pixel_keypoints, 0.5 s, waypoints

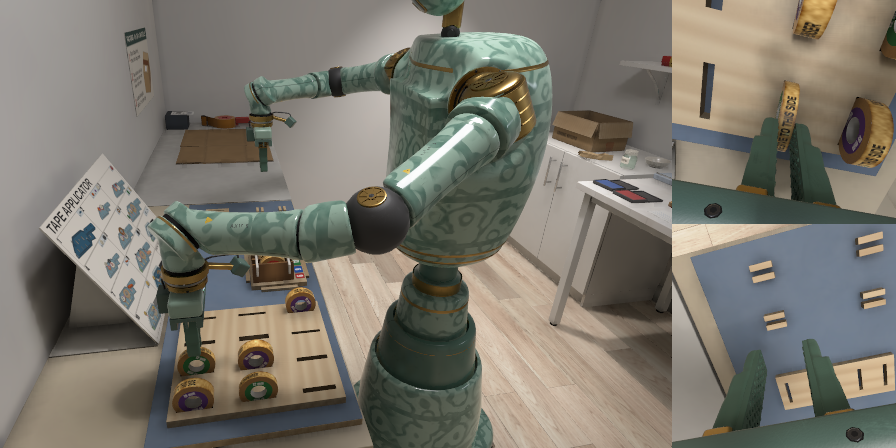R -215 -174 1351, -3 90 43, 20 43 -88, 30. L -237 202 759, -3 91 42, 21 41 -89, 11. Base. Camera 602, 4 -90 -43

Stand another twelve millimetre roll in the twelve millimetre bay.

R425352500 L357507495363609499364596494 B500500500
